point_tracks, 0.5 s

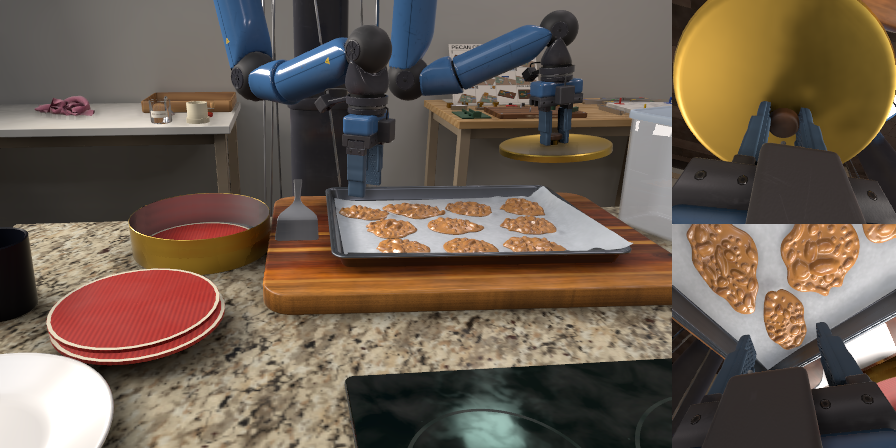R 51 -71 960, 0 94 35, -40 32 -86, 69. L 474 -187 1194, 9 94 33, -98 14 -11, 30. Base. Camera 369, 0 -93 -36
0: (365.9, 113.4, 0.917)
1: (373.0, 176.2, 0.998)
2: (354.9, 189.4, 0.922)
10: (555.4, 80.5, 1.154)
11: (542.3, 138.5, 1.191)
12: (564.2, 135.7, 1.197)
base: (0.000, 0.000, 0.000)

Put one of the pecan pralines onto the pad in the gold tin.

0: (364.5, 138.7, 0.929)
1: (371.3, 199.0, 1.008)
2: (354.0, 213.2, 0.935)
10: (555.6, 80.5, 1.154)
11: (549.1, 137.6, 1.193)
12: (557.8, 136.5, 1.195)
